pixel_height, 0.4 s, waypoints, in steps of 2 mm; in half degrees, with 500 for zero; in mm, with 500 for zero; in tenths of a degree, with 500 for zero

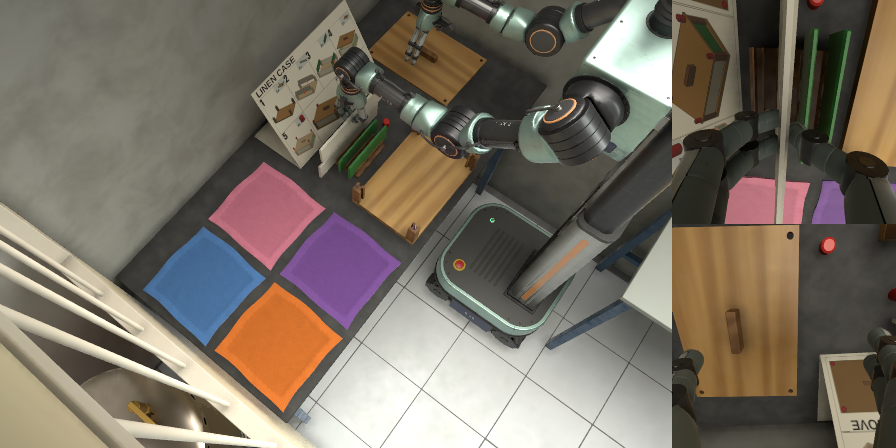R 234 1380 1144, 0 100 0, -62 0 -79, 126, tips 0 -75 146, 12 74 147, -12 74 147. L 12 1397 897, 0 100 1, 78 1 -62, 2, tips 0 10 145, 12 -9 146, -12 -9 146. Base. Camera 2368, -2 93 38, 100 2 0

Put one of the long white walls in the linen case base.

R424041494500500500500 L392138486499502500498t500475486i500520490m500520490
